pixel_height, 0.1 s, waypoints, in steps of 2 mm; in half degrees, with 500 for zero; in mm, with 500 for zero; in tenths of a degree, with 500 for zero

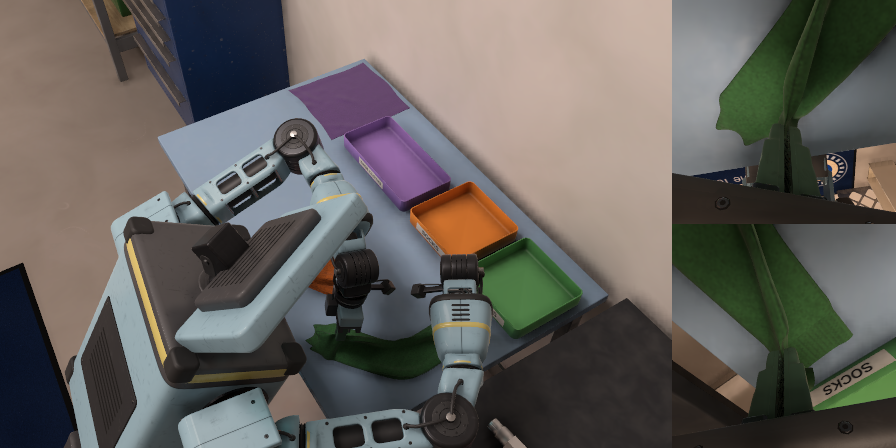R 234 1277 806, 13 99 7, -10 -6 99, 3. L -29 1277 785, -18 98 -11, 11 -9 -99, 3. Base. Camera 2167, -2 76 65, 100 3 0

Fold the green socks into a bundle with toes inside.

R455317429500500500503 L338326429499500502503 B500500501
